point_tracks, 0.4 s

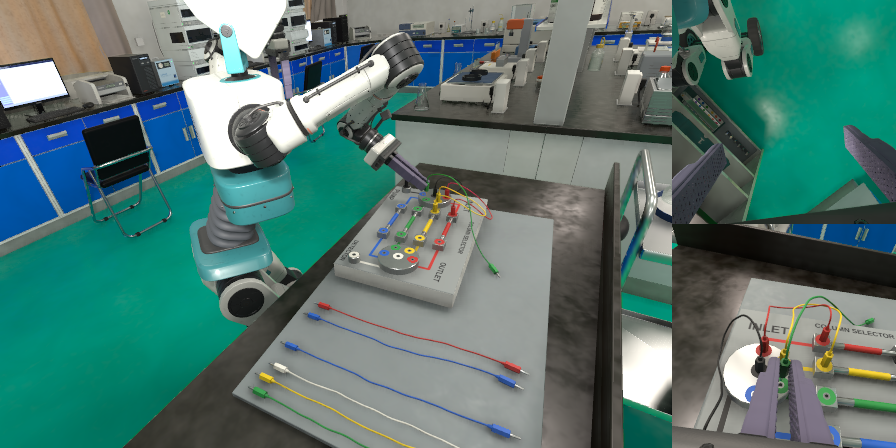R 238 -111 989, 77 64 -6, -47 50 -73, 11. L -186 -465 1263, 9 85 52, -41 -45 79, 128. Base. Camera 558, -8 -85 -52
0: (388.0, 155.3, 0.996)
1: (423.4, 180.5, 1.001)
2: (420.1, 185.1, 0.978)
10: (276.2, 52.9, 1.200)
11: (276.2, 87.2, 1.321)
12: (288.5, 93.9, 1.204)
base: (0.000, 0.000, 0.000)

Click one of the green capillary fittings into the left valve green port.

0: (388.1, 156.5, 0.998)
1: (422.8, 182.6, 0.999)
2: (420.6, 185.6, 0.984)
10: (276.2, 52.9, 1.200)
11: (276.1, 87.2, 1.321)
12: (288.5, 93.9, 1.204)
